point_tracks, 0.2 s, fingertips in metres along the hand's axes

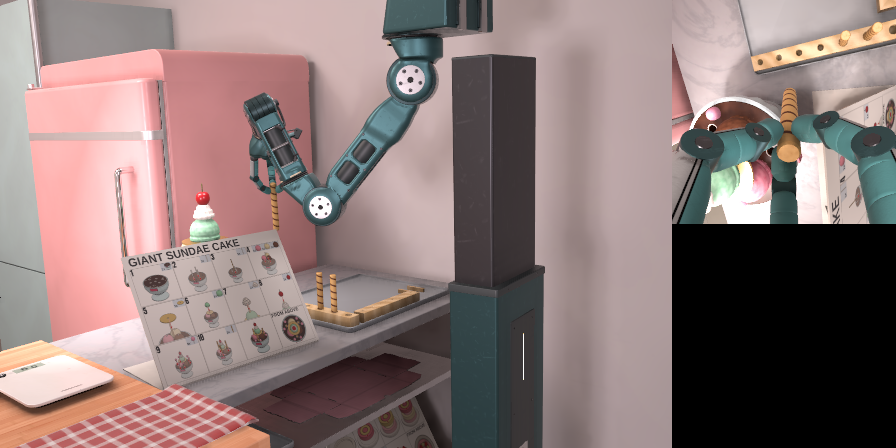R -161 -95 1774, 8 87 48, 9 48 -88, 10, tips 0 -9 152, 13 8 152, -13 7 152. Base. Camera 563, -4 -99 -16
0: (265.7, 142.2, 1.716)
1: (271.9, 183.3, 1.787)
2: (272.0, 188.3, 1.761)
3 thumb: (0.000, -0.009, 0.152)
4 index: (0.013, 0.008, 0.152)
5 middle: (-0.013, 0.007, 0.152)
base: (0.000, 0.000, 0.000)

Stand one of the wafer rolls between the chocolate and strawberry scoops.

0: (247.3, 146.1, 1.730)
1: (252.5, 189.3, 1.789)
2: (252.4, 192.1, 1.771)
3 thumb: (0.000, 0.001, 0.146)
4 index: (-0.002, 0.000, 0.143)
5 middle: (0.001, 0.000, 0.144)
